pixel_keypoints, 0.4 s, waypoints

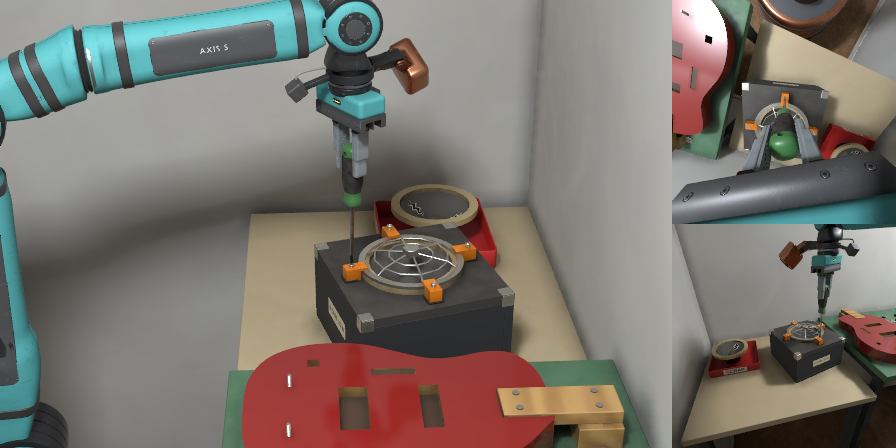R 23 -90 1681, 2 89 46, -59 -36 72, 31. Base. Camera 1814, -2 -88 -47

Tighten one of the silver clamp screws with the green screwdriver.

R514296500528407513501409488 B500500500
